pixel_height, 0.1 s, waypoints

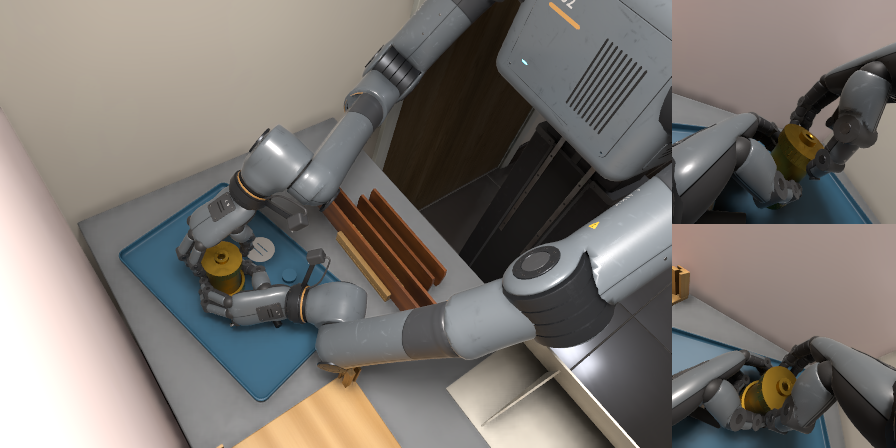R -103 731 419, 1 100 1, -91 2 -42, 58, tips 16 9 123, 27 84 125, 6 83 124, -13 42 57. L -101 782 415, -59 37 72, 77 -1 63, 48, tips 16 -14 124, 26 -78 124, 6 -79 125, -14 -43 57. Base. Camera 832, 10 82 56, 99 -12 0

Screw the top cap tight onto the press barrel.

R220258100500527501486t503523497i499490499m500491499r500500500 L224273050500500500486t505460489i498521495m500522493r500500500 B500500500
